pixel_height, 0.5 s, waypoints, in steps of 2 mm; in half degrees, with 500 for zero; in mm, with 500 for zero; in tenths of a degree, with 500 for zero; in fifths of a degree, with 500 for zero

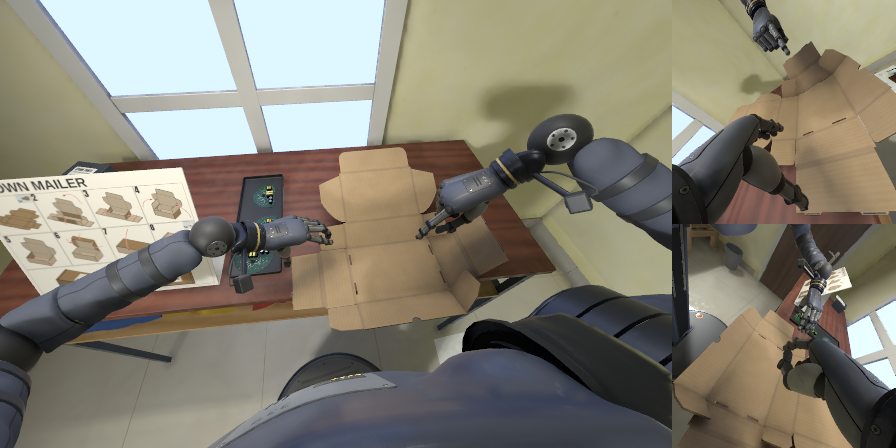R 236 408 286, 0 100 0, -99 0 -10, 0, tips 33 78 95, 29 110 121, 5 40 64, -10 38 59, -22 37 54. L -69 503 281, 28 95 14, -86 31 -40, 96, tips 15 12 123, 21 -106 124, 4 -106 125, -13 -107 122, -28 -104 102. Base. Head -16 54. Camera 1408, 0 81 59, 100 0 0

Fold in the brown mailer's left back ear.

R445227500500500500500t500500500m500500500r500500500l501500500 L287241450502493492500t500500500i500500500m500500500 B500500500
